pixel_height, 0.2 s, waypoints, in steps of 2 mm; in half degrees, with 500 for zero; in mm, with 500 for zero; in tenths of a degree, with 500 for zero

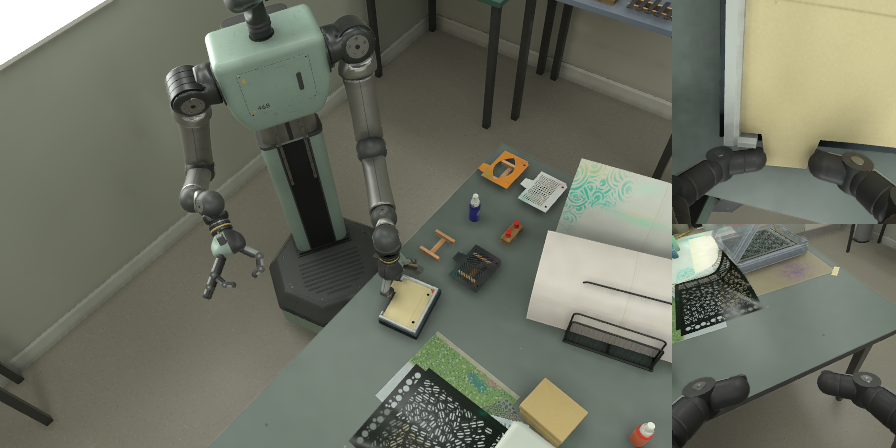R -431 1237 756, 36 48 -80, -91 0 -41, 46, tips 0 -33 129, 23 103 129, 0 30 130, -23 103 129. L -45 1487 860, 3 100 -5, -47 -3 -88, 28, tips 0 26 129, 23 -97 134, 0 -20 131, -23 -97 134. Base. Camera 2293, -12 80 59, 99 15 0

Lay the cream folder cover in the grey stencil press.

R244282528500500500501t500500500i500500500m500500500r500500500 L394284403500500500504t500502500i500500500m500498500r500500500 B500500500
